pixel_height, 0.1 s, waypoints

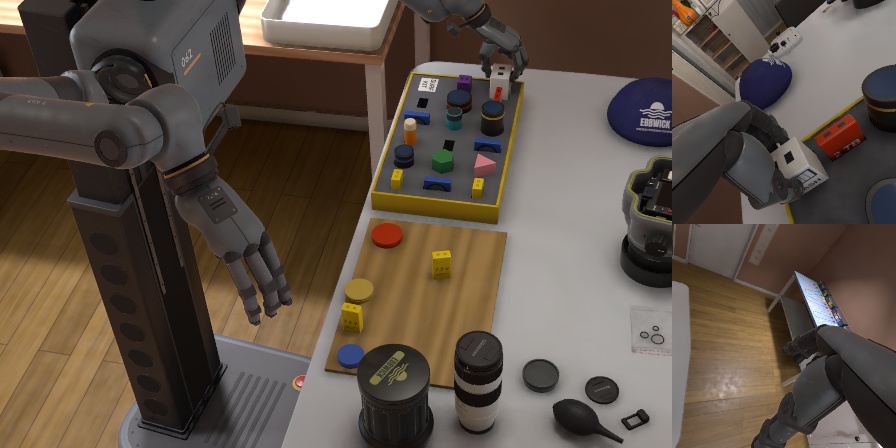R -175 917 884, -1 100 0, 64 1 -77, 96, tips 17 -13 122, 29 106 123, 6 107 125, -18 107 121. L 280 1417 1970, 0 100 -1, -97 0 26, 38, tips 17 -19 124, 26 -73 125, 6 -73 125, -14 -43 56. Base. Camera 1517, -5 69 72, 100 7 0

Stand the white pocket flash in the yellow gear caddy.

R247275600500500500500 L501074095502499501503t500501500i500498500m500499500r500500500 B500500500
